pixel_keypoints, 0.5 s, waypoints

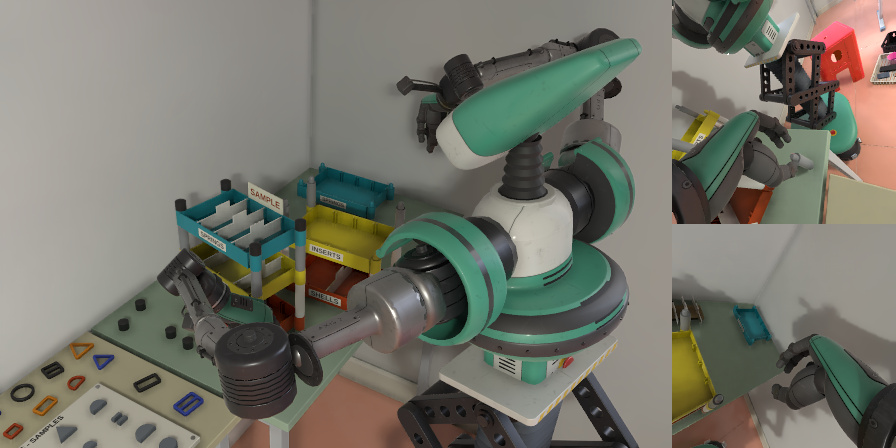R 192 -171 1461, -5 80 60, -12 -60 79, 24, tips 15 27 124, 24 67 125, 6 66 125, -10 40 66, -21 39 59. L -140 240 1260, 5 84 54, -99 11 -8, 30, tips 15 -24 124, 24 -69 125, 6 -69 125, -10 -41 66, -22 -39 59. Base. Camera 978, 3 -84 -53

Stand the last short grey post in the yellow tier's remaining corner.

R598297500593383502588369498t500500500i500500500m500500500r500500500l500500499 L414635511412712511432709511t500493500i500505500m500507500r500500500l500500499 B500500500
